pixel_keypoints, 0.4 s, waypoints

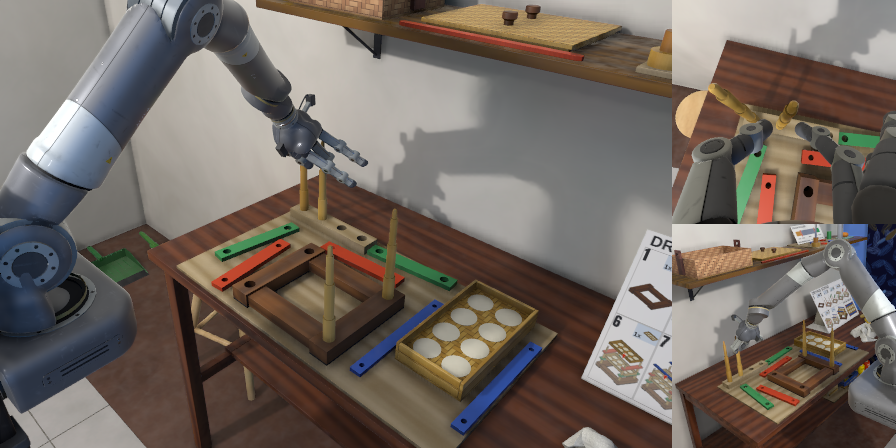R -49 -147 1368, 35 49 80, 82 26 -51, 30, tips 0 -28 176, 30 125 157, 0 25 178, -30 125 157. Camera 786, 2 -85 -52

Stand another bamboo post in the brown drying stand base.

R463368506473408507491414504t500500500i500500500m500499500r500500500
